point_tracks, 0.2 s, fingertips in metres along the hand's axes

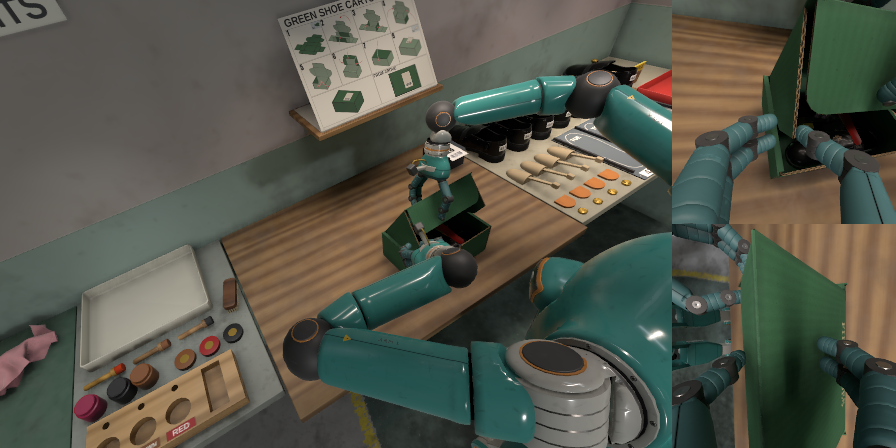R 248 -43 884, 0 89 46, -50 -40 77, 73, tips 0 -47 146, 12 41 147, -12 44 146. L 205 61 844, -8 -8 99, 91 -42 4, 18, tips 0 20 145, 12 -15 146, -12 -15 146. Base. Camera 824, -14 -70 -70
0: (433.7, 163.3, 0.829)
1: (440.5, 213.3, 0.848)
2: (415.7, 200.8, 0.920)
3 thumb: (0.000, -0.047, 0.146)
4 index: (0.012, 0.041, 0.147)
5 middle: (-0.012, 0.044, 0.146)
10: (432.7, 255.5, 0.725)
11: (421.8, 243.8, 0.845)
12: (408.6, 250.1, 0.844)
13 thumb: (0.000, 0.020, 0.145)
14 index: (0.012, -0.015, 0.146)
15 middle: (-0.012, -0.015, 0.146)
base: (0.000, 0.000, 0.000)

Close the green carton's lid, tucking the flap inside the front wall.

0: (434.6, 164.6, 0.831)
1: (439.0, 213.3, 0.857)
2: (418.4, 202.6, 0.917)
3 thumb: (0.000, -0.044, 0.146)
4 index: (0.012, 0.042, 0.147)
5 middle: (-0.012, 0.041, 0.146)
10: (436.0, 256.3, 0.717)
11: (426.3, 244.1, 0.837)
12: (412.0, 250.4, 0.837)
13 thumb: (0.000, 0.019, 0.145)
14 index: (0.012, -0.017, 0.147)
15 middle: (-0.012, -0.016, 0.146)
